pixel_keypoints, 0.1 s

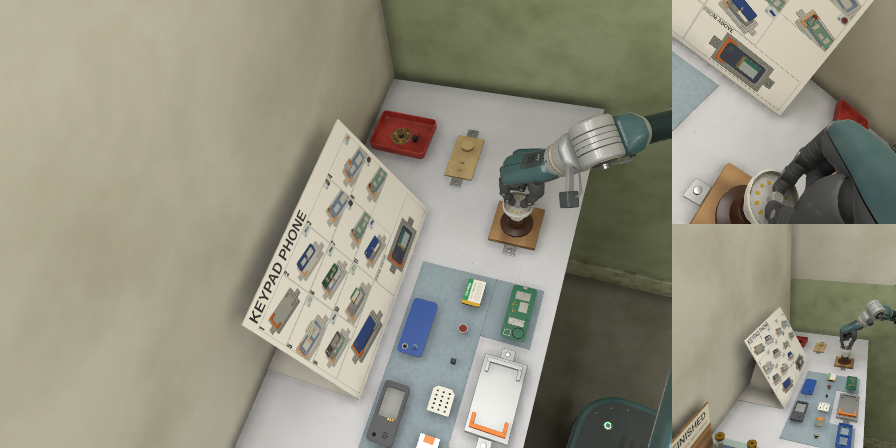R 344 -43 1197, 16 51 85, -92 -23 32, 0, tips 15 35 124, 16 57 126, 7 45 63, -10 42 56, -22 42 51. Base. Camera 1148, -20 -50 -84

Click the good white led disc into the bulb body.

R685413506683470506675467504t501514496i502486495m500500501r500499501l500500500 B500500500
